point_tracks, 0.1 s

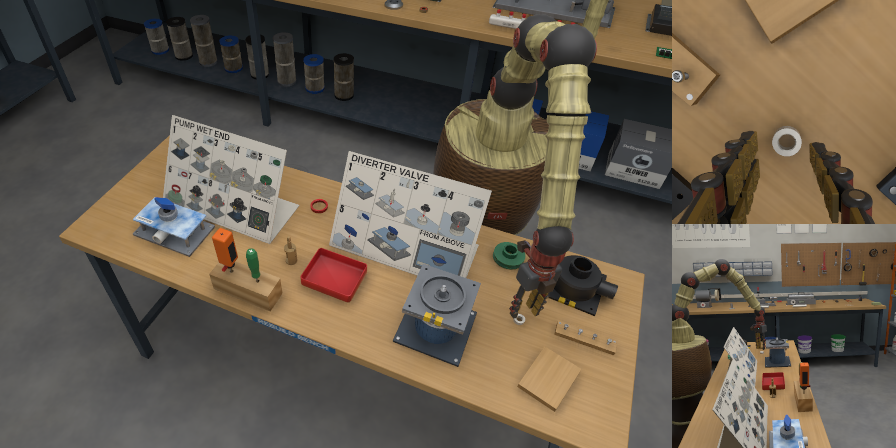R 502 224 1435, 2 69 73, -94 25 -22, 46. Base. Camera 1259, -2 -69 -72
0: (534.7, 279.7, 1.348)
1: (534.0, 303.8, 1.442)
2: (512.6, 310.8, 1.428)
base: (0.000, 0.000, 0.000)

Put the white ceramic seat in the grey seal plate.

0: (534.5, 279.9, 1.348)
1: (533.8, 304.0, 1.442)
2: (512.4, 311.1, 1.428)
